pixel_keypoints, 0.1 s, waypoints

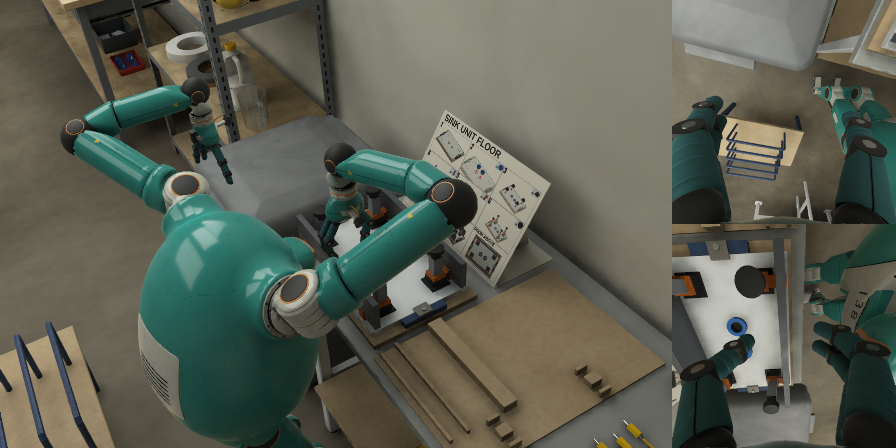R 28 49 1632, 7 78 62, -87 35 -34, 65, tips 0 -42 146, 12 40 147, -12 40 147. L -331 -153 1929, 9 77 64, 63 45 -63, 126, tips 0 75 145, 12 -74 147, -12 -74 147. Base. Camera 2158, -9 -76 -64

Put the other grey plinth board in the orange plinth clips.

R510468491531520492496542490t500498500i500502500m500502500 L369359500 B500500500
